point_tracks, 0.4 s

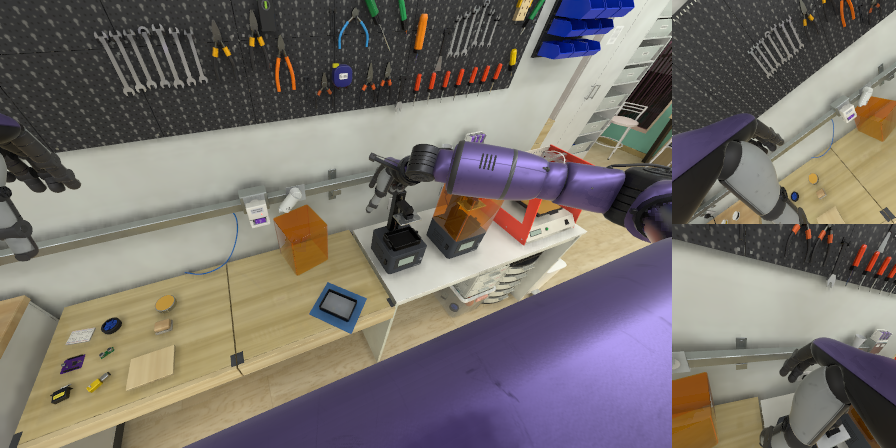R 150 -114 1050, -37 58 73, 25 -69 67, 117, tips 26 10 218, 42 154 219, 11 154 219, -17 70 116, -37 69 104. L -544 -27 491, -1 72 69, 36 65 -67, 168, tips 26 19 216, 37 -182 218, 7 -183 219, -22 -184 213, -49 -181 180. Camera 1788, 1 -72 -69
0: (387.8, 173.3, 0.962)
1: (369.7, 205.7, 1.004)
2: (374.9, 184.5, 1.096)
3: (0.026, 0.010, 0.218)
4: (0.042, 0.154, 0.219)
5: (0.011, 0.154, 0.219)
6: (-0.017, 0.070, 0.116)
7: (-0.037, 0.069, 0.104)
10: (-13.1, 150.0, 0.408)
11: (23.1, 243.5, 0.428)
12: (62.2, 181.5, 0.554)
13: (0.026, 0.019, 0.216)
14: (0.037, -0.182, 0.218)
15: (0.007, -0.183, 0.219)
16: (-0.022, -0.184, 0.213)
17: (-0.049, -0.181, 0.180)

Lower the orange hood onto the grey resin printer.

0: (361.1, 184.1, 0.982)
1: (341.3, 212.7, 1.034)
2: (355.4, 193.0, 1.119)
5: (0.011, 0.154, 0.220)
7: (-0.036, 0.069, 0.104)
10: (-13.1, 150.3, 0.408)
11: (23.3, 243.7, 0.428)
12: (62.4, 181.7, 0.554)
